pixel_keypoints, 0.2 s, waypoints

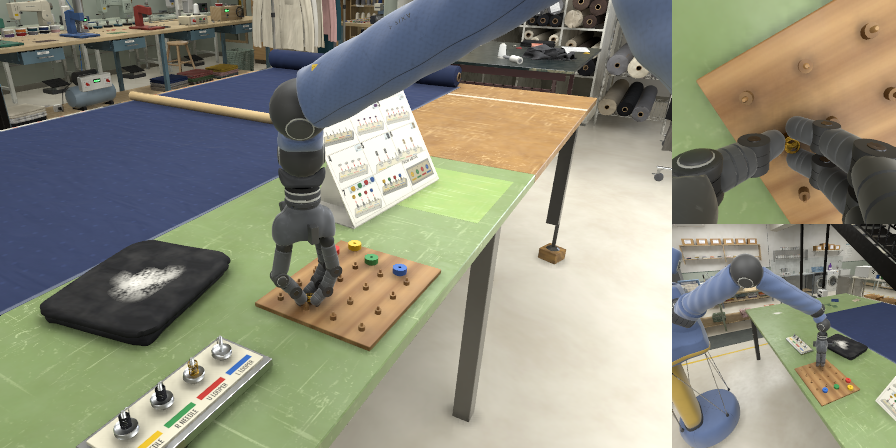R -55 125 989, 0 91 42, 90 -19 39, 0, tips 0 -10 177, 15 11 178, -15 13 178. Base. Camera 1422, 0 -90 -43

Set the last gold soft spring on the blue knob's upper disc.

R466496489t500503499i500500500m500497499 B500500500
